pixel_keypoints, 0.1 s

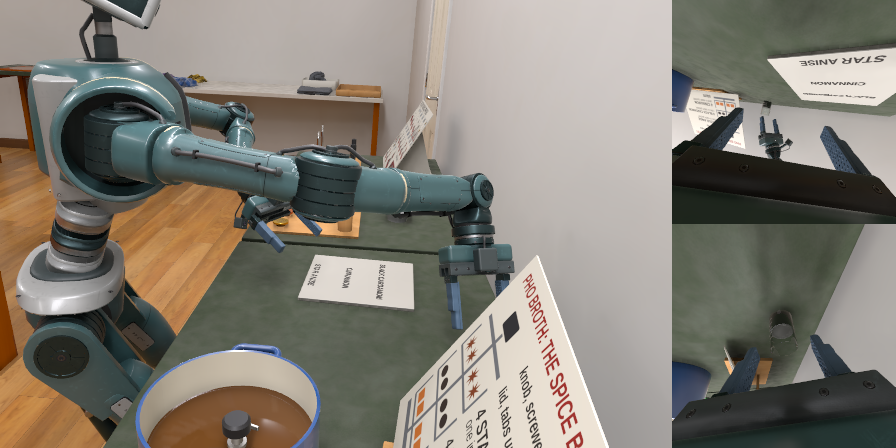R 234 156 832, 5 99 -14, 98 -2 20, 72. L -80 28 1084, 67 68 -30, 61 -26 75, 108. Base. Camera 531, 4 -93 -36

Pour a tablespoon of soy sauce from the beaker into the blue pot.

R636532499616644500668639500
